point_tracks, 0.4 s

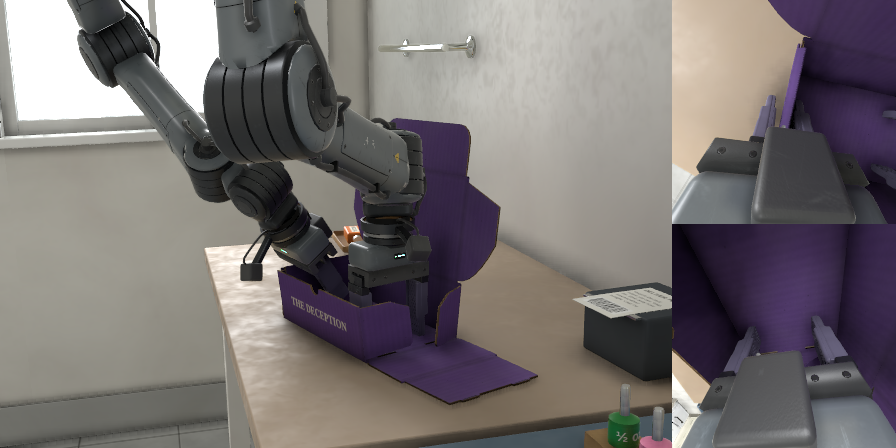R 71 141 1074, 3 98 21, 85 -14 50, 74. L -7 96 1219, 46 70 55, 58 23 -78, 25. Base. Camera 1182, -3 -98 -21
0: (387.3, 241.4, 1.048)
1: (358.7, 337.4, 1.050)
2: (417.5, 323.0, 1.098)
10: (291.2, 231.8, 1.154)
11: (339.2, 291.9, 1.202)
12: (322.2, 283.1, 1.237)
base: (0.000, 0.000, 0.000)

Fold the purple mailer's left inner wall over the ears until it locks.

0: (396.9, 190.8, 1.015)
1: (377.6, 287.1, 1.027)
2: (417.7, 280.0, 1.053)
10: (287.6, 240.6, 1.159)
11: (336.9, 298.1, 1.209)
12: (320.1, 288.9, 1.244)
